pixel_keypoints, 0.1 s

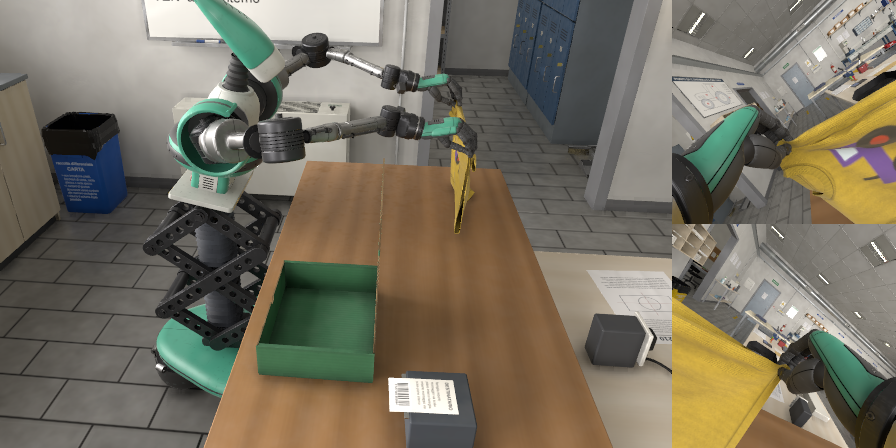R 338 -188 1420, 65 68 32, 75 -54 -39, 0, tips 14 47 121, 20 57 125, 4 55 124, -12 50 122, -28 53 109. L 377 -379 1741, 66 68 32, -75 55 38, 0, tips 15 -46 122, 23 -59 127, 3 -55 125, -13 -50 122, -28 -51 109. Base. Camera 1597, 1 -87 -49

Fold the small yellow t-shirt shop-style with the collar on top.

R595347507617403508624396508t506532480i499476488m501490495r500500500l500500500 L588284505608331506613326506t506466478i496528487m502510495r500500500l500500500 B500500500
